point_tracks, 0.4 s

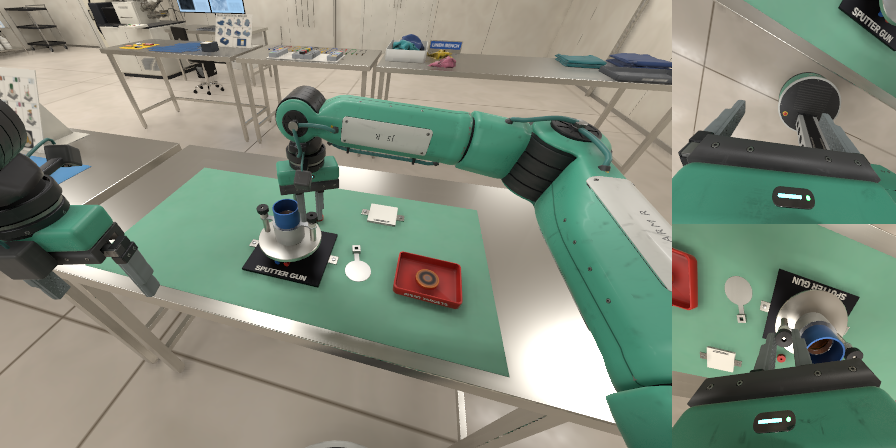R -52 -21 560, 0 74 67, -98 14 -15, 23. L -307 83 347, 0 74 68, 100 -2 2, 110. Camera 503, 0 -74 -68
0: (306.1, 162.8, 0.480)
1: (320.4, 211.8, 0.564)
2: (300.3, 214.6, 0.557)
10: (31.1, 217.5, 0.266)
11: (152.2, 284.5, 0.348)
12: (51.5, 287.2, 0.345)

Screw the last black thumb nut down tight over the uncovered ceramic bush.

0: (306.7, 163.9, 0.480)
1: (313.9, 216.1, 0.556)
2: (307.2, 212.2, 0.566)
10: (30.9, 217.5, 0.265)
11: (152.1, 284.5, 0.348)
12: (51.4, 287.2, 0.345)
